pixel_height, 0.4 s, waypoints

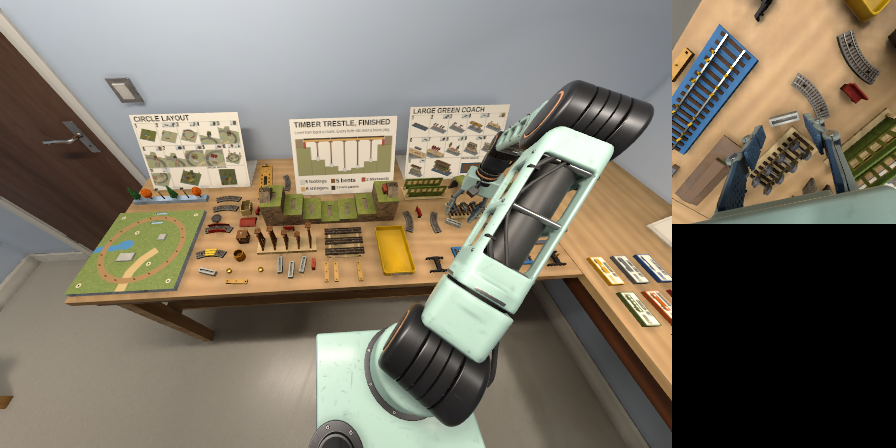R 458 631 537, 0 100 0, -87 0 49, 68. Base. Camera 699, 0 79 61, 100 0 0

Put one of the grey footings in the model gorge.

R454219028500500500500 B500500500
